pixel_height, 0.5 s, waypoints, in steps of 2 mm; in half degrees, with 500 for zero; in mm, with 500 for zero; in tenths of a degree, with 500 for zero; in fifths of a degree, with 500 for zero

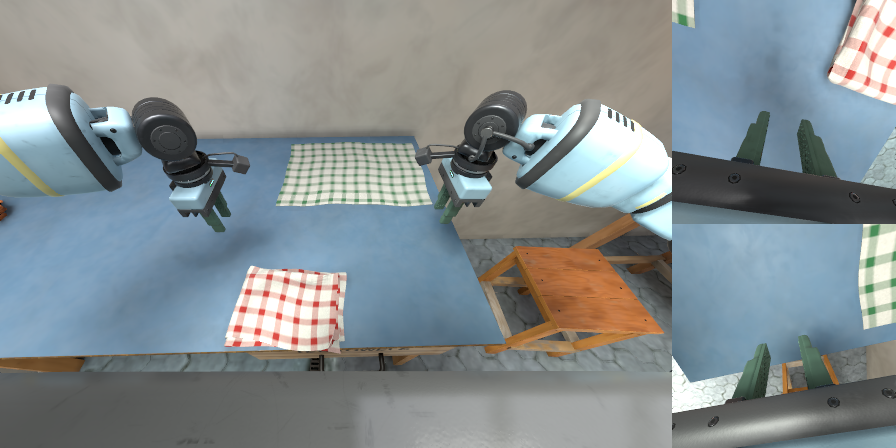R 242 380 337, -1 100 -1, 0 1 100, 33. L -252 381 314, 0 100 0, 1 0 -100, 33. Base. Head 0 52. Camera 1306, 0 78 62, 100 0 0

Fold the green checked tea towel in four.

R442210463 L221218462 B507494499 E499499
